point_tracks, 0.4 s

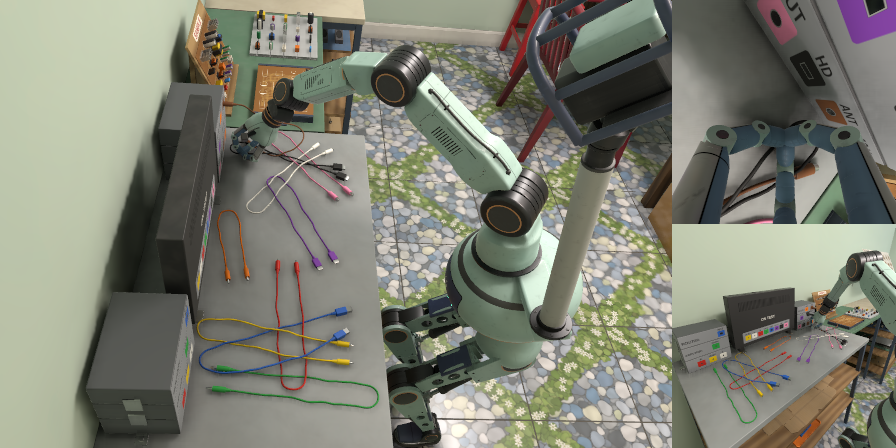R -262 -198 1675, -60 51 61, -33 -86 39, 0, tips 0 -5 134, 5 4 135, -6 5 135. Base. Camera 1123, 9 -68 -73
0: (263.7, 125.7, 1.601)
1: (241.9, 155.0, 1.671)
2: (240.0, 149.1, 1.679)
3: (0.000, -0.005, 0.134)
4: (0.005, 0.004, 0.135)
5: (-0.006, 0.005, 0.135)
base: (0.000, 0.000, 0.000)

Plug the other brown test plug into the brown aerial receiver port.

0: (268.0, 112.4, 1.580)
1: (245.8, 142.8, 1.649)
2: (243.7, 136.7, 1.657)
3: (0.000, 0.006, 0.126)
4: (-0.009, -0.005, 0.123)
5: (0.008, -0.005, 0.123)
